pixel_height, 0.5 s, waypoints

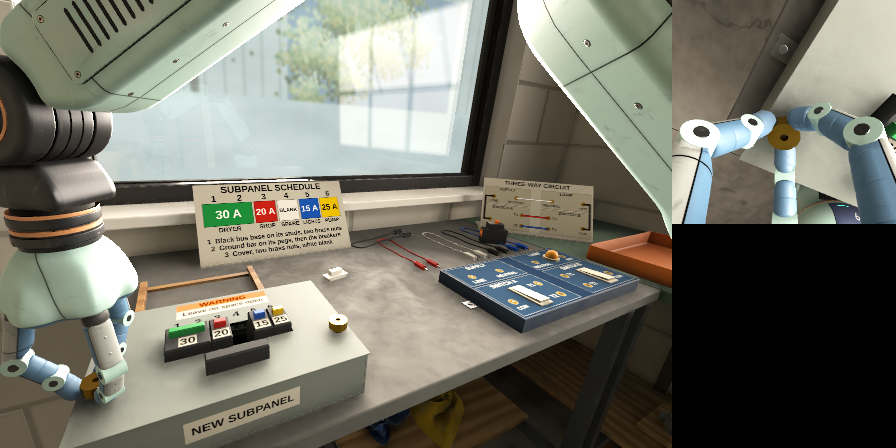R -228 251 244, 0 100 0, 89 0 45, 18, tips 0 -16 145, 15 3 144, -16 10 145. Base. Camera 330, 1 30 95, 100 -5 0

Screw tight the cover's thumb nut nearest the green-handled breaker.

R095379080500513500485t502519490i471506485m515473484
